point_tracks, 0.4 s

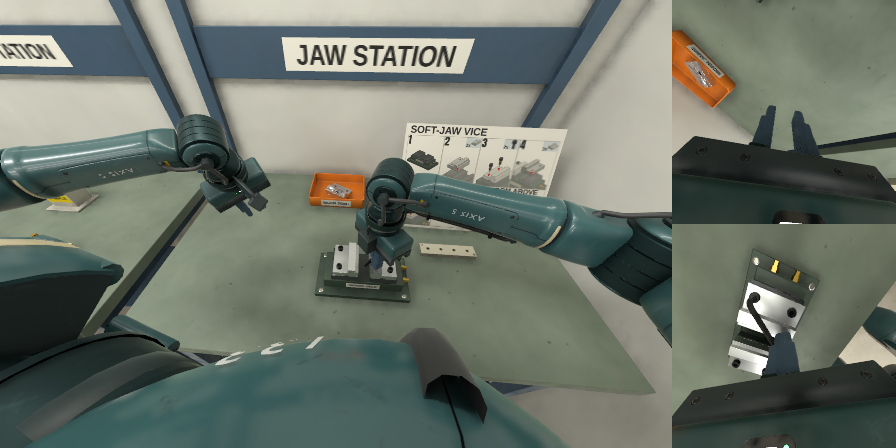R 89 84 488, 3 69 72, 51 61 -61, 0. L -189 -40 520, 2 37 93, -83 52 -19, 24. Base. Head 20 46. Camera 521, 0 -70 -72
0: (382.5, 223.5, 0.401)
1: (373.0, 258.4, 0.494)
2: (378.7, 265.0, 0.481)
10: (230.3, 176.8, 0.409)
11: (245.1, 210.8, 0.516)
12: (262.3, 201.2, 0.524)
base: (0.000, 0.000, 0.000)
head: (0.353, 0.803)

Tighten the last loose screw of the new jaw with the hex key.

0: (387.2, 225.7, 0.387)
1: (374.6, 261.2, 0.479)
2: (380.6, 268.1, 0.467)
10: (229.1, 177.0, 0.410)
11: (244.3, 211.0, 0.517)
12: (261.4, 201.3, 0.525)
base: (0.000, 0.001, 0.002)
